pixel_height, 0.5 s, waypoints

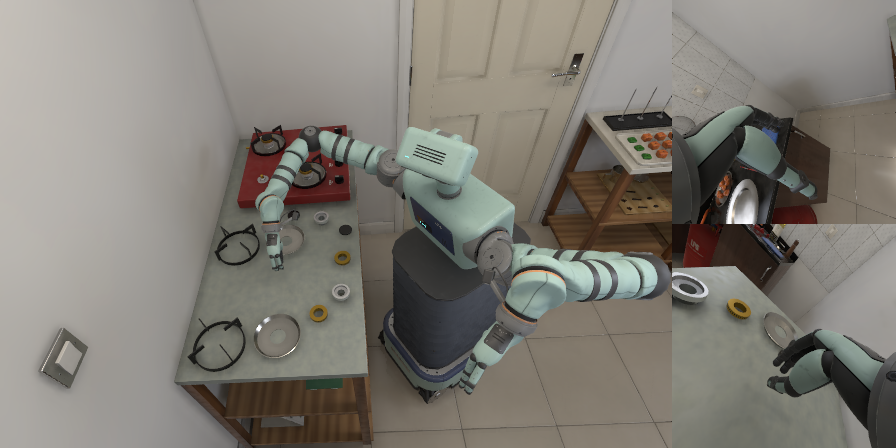R -283 1027 783, 4 99 -11, -7 -11 -99, 14, tips 13 26 105, 20 52 105, 5 53 105. L 198 733 297, 0 100 0, 70 0 72, 81, tips 13 10 103, 18 -89 104, 3 -90 105. Base. Camera 1118, -7 73 68, 100 9 0

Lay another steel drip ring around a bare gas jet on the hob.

R276307055499492505500t500500500i499500500m500500500 L479365384 B500500500
